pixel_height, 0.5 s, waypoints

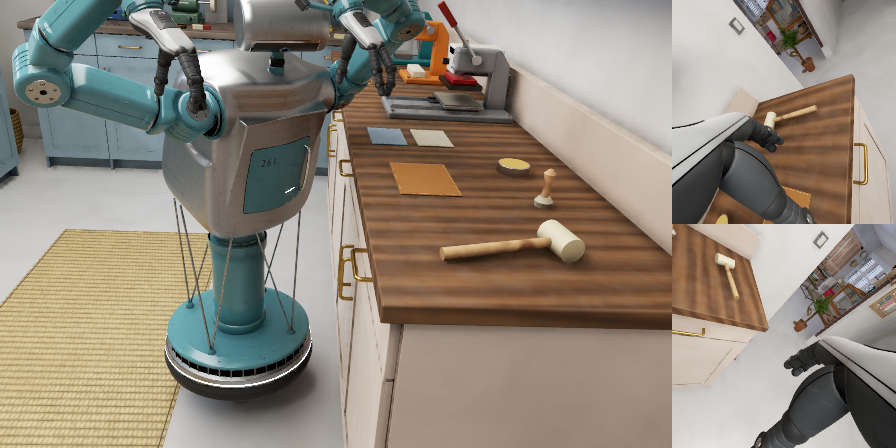R -251 242 948, 0 100 0, 74 0 -68, 96, tips 15 -12 123, 21 106 124, 4 106 125. L 65 247 1148, 0 100 0, -74 0 68, 96, tips 15 12 123, 21 -106 124, 4 -106 125. Camera 965, 3 44 90, 100 -6 0

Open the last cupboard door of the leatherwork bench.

R187109699498482498482t500512501i500486502m500487500
